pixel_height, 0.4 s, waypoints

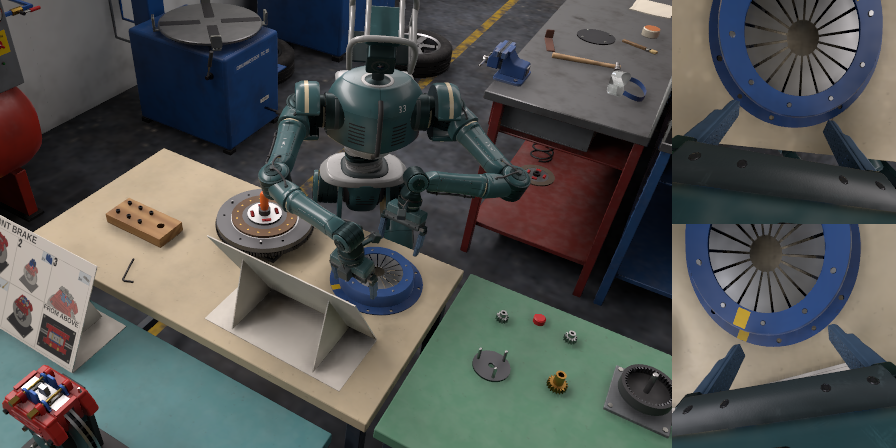R 112 1204 1214, 15 97 19, 80 0 -60, 110. L 243 1203 1389, -14 97 -19, -82 0 57, 110. Base. Camera 1277, 3 63 77, 100 -5 0

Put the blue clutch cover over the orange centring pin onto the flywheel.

R354285066500500500500 L397245066500501500500 B500500500
